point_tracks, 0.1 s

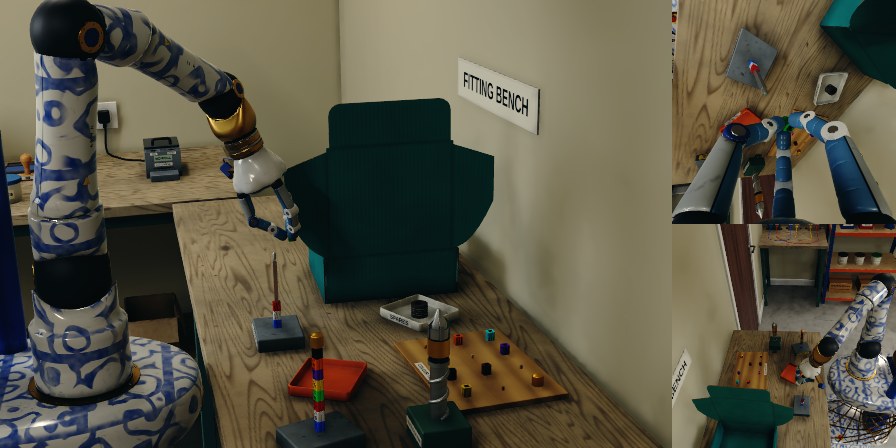R -83 10 1674, 40 85 34, 90 -43 4, 8, tips 0 -8 146, 13 7 148, -12 6 148. Base. Camera 1554, -3 -96 -30
0: (254.7, 166.4, 1.633)
1: (277.6, 232.9, 1.673)
2: (292.8, 225.5, 1.675)
3: (0.000, -0.008, 0.146)
4: (0.013, 0.007, 0.148)
5: (-0.012, 0.006, 0.148)
base: (0.000, 0.000, 0.000)

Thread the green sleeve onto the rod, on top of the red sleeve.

0: (238.9, 169.7, 1.643)
1: (263.8, 234.9, 1.684)
2: (274.7, 229.8, 1.684)
4: (0.010, 0.006, 0.147)
5: (-0.008, 0.006, 0.146)
